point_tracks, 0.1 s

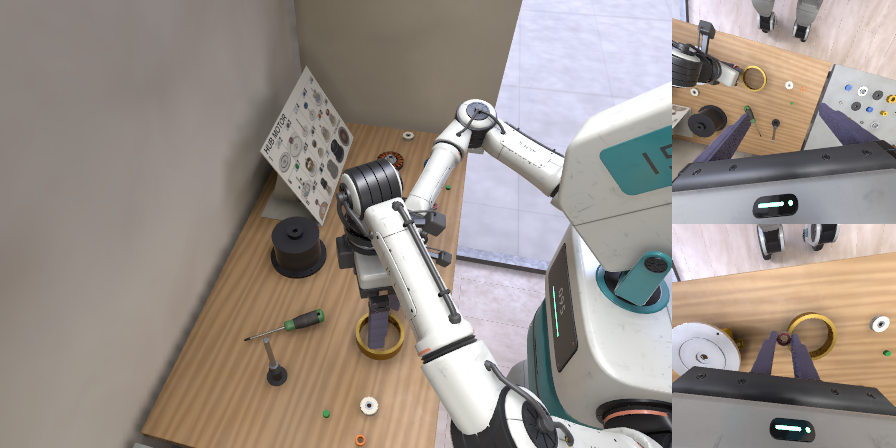R 146 178 1117, 3 66 75, -50 66 -56, 27. L 52 127 763, 4 66 75, 13 74 -65, 128. Base. Camera 1052, -4 -66 -75
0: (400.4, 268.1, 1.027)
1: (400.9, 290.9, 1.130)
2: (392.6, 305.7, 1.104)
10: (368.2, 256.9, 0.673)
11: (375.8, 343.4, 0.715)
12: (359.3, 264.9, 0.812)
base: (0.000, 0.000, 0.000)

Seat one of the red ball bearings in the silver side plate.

0: (399.7, 248.4, 1.057)
1: (398.2, 275.9, 1.153)
2: (394.6, 282.0, 1.142)
10: (368.5, 256.7, 0.673)
11: (376.0, 343.3, 0.715)
12: (359.5, 264.8, 0.812)
